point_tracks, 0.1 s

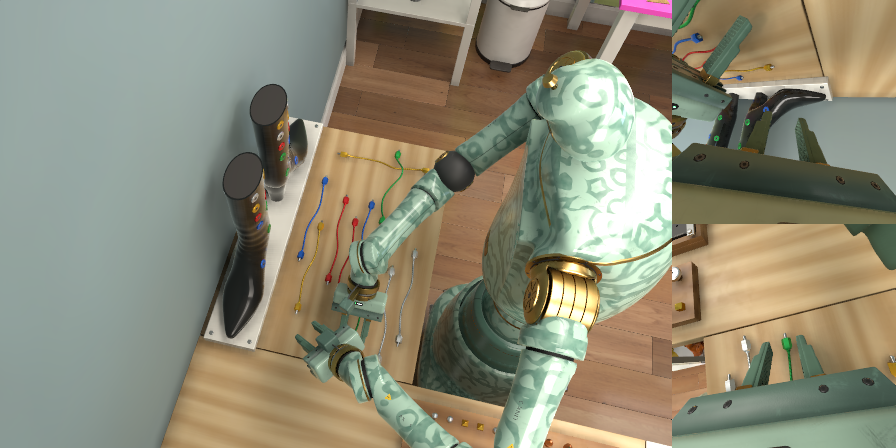R 36 253 1475, -15 88 45, -97 -23 11, 34. L -56 228 1377, -55 -27 79, -75 58 -33, 34. Base. Camera 1459, 2 -48 -88
0: (360.5, 291.7, 1.421)
1: (363.2, 339.8, 1.472)
2: (339.5, 333.8, 1.478)
10: (340.1, 357.3, 1.282)
11: (298.2, 340.9, 1.369)
12: (318.0, 324.5, 1.386)
base: (0.000, 0.000, 0.000)

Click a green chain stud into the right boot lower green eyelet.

0: (359.2, 296.4, 1.436)
1: (362.5, 343.4, 1.488)
2: (338.9, 338.1, 1.493)
10: (340.1, 357.3, 1.282)
11: (298.1, 340.9, 1.369)
12: (318.0, 324.6, 1.386)
